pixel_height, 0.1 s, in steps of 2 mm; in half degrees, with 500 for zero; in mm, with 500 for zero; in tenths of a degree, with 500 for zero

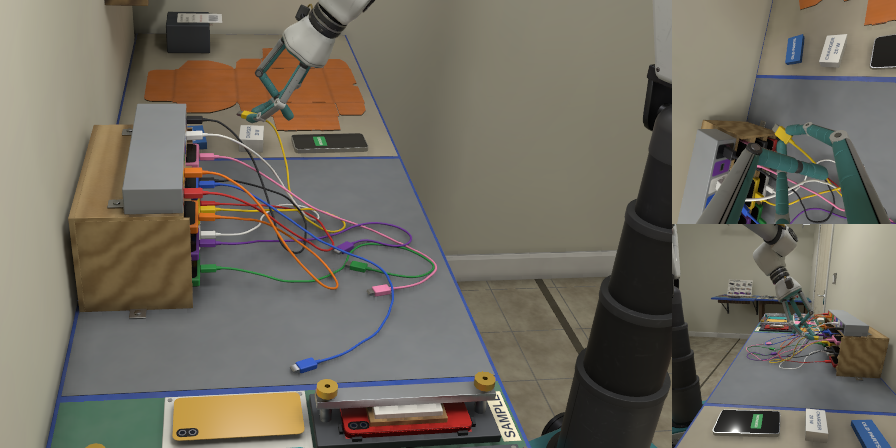R -114 582 1373, -56 82 13, 80 58 -19, 39, tips 0 53 154, 12 2 199, -12 3 199. Base. Camera 1596, 3 50 86, 100 -5 0

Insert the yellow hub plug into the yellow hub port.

R259109516500474500485t500500500i483499495m517498494
